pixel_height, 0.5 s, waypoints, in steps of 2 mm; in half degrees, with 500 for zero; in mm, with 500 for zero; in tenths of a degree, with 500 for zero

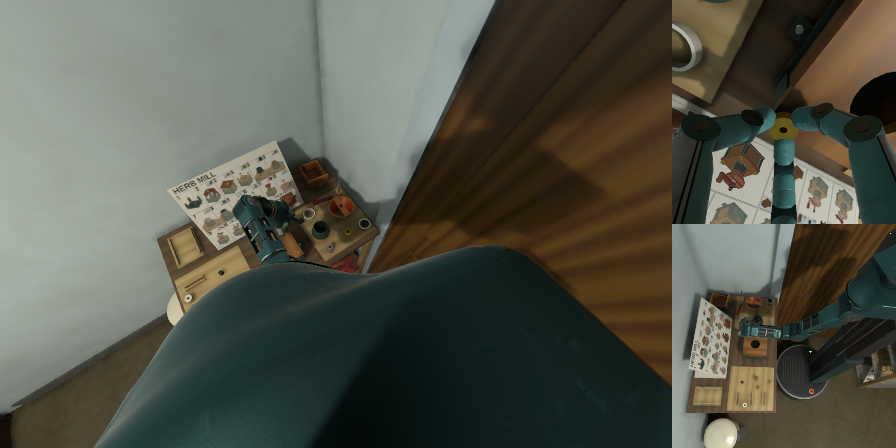R -209 793 389, -3 100 5, -77 1 -63, 18, tips 0 -17 151, 14 8 151, -16 9 152. Base. Camera 1702, 0 89 45, 100 0 0

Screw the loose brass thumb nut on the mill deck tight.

R282225455497621506486t500524486i474485481m529483478 B500500499
